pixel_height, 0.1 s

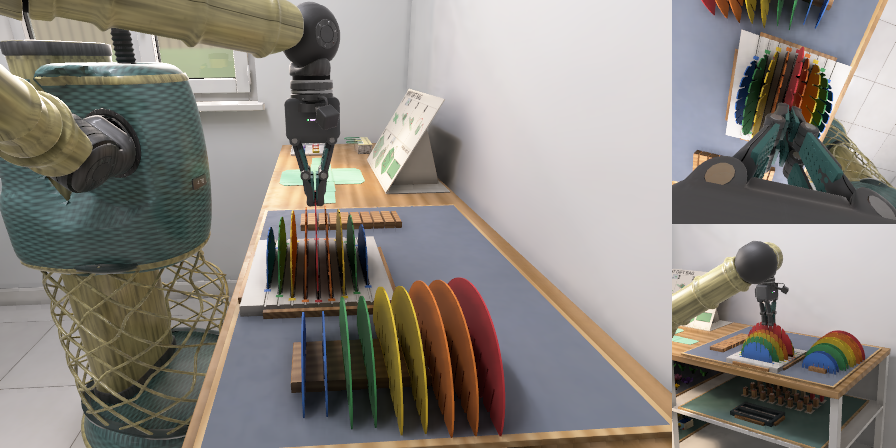R -35 199 622, 0 100 -4, -100 0 -5, 2. Camera 364, 0 38 93, 100 1 0

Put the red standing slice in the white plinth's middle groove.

R315194160500499500498
